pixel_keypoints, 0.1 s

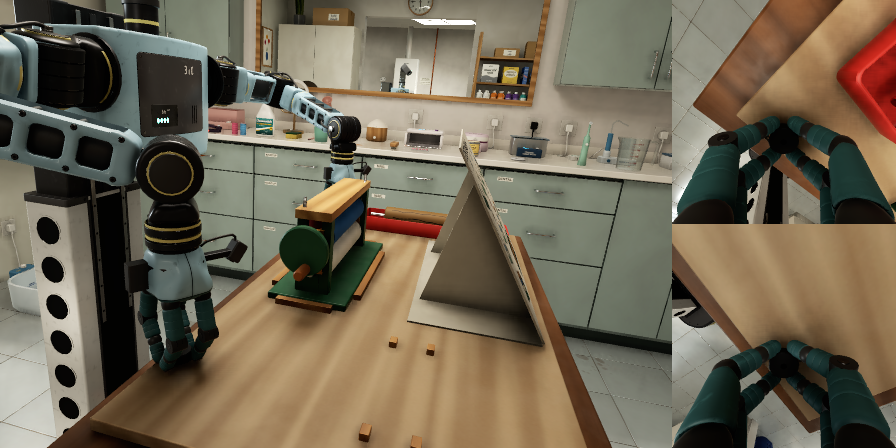R -189 152 543, -6 96 28, 69 24 -68, 5, tips 19 -10 131, 19 11 130, -19 10 130, -19 -11 130. L 7 -32 1224, -6 96 28, 49 27 -83, 7, tips 19 11 130, 19 -12 130, -19 -10 130, -19 10 130. Base. Camera 340, 6 -96 -28

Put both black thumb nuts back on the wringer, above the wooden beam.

R339534494339671491346681497t500507497i500489495m500489495r500510496 L505407496504475499500472494t500494498i500509497m500507497r500493497
